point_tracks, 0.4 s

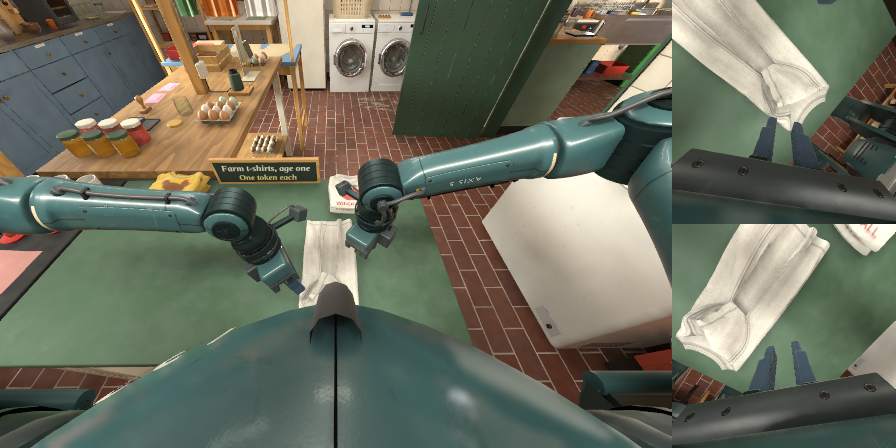R 72 56 506, 4 54 84, 61 -68 41, 22. L -83 121 464, 31 65 70, 47 53 -70, 22. Base. Head 0 50. Camera 552, 0 -64 -77
0: (372.4, 218.0, 0.406)
1: (361.7, 254.6, 0.498)
2: (372.1, 241.1, 0.515)
10: (263.7, 248.6, 0.380)
11: (298.3, 288.9, 0.449)
12: (291.3, 274.5, 0.479)
base: (0.000, 0.000, 0.000)
head: (-0.001, 0.872)

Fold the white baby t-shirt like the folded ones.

0: (382.7, 239.7, 0.387)
1: (366.3, 276.5, 0.473)
2: (372.6, 260.1, 0.496)
10: (265.7, 260.9, 0.376)
11: (297.3, 298.1, 0.451)
12: (292.2, 281.2, 0.479)
